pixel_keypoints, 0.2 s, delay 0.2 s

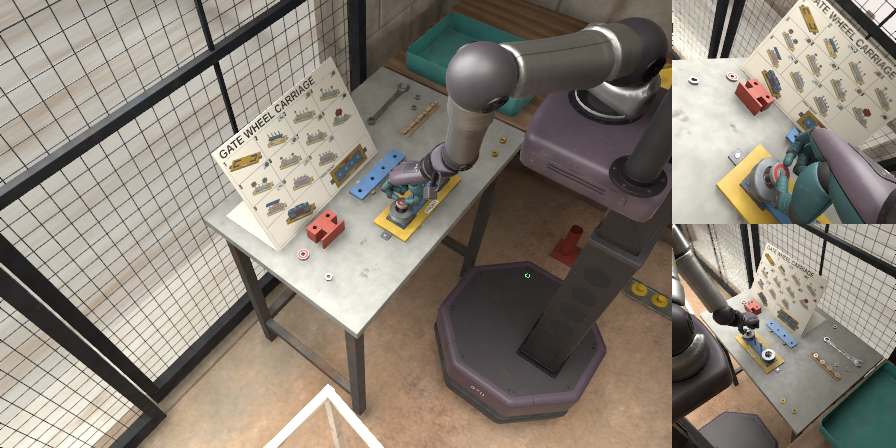R 163 -55 1278, 5 59 81, -90 -32 28, 4, tips 17 32 107, 19 61 106, 6 43 74, -10 40 66, -21 39 59. Base. Camera 1883, -6 -58 -81

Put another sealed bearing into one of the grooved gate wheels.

R567423509571474507559468509t500500500i499503502m499500500r501500500l500500500 B500500500
